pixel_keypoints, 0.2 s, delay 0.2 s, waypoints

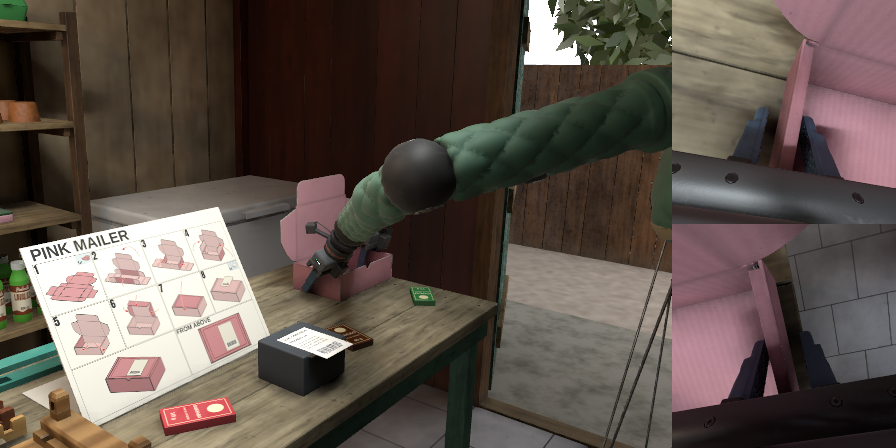R 81 118 1735, -23 89 39, 60 -18 78, 34. L -60 154 1565, -48 70 53, 60 -18 78, 34. Base. Camera 538, 2 -97 -23

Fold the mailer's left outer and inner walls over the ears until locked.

R544468485526530483538524487 L501510483483553487468561482 B500500500
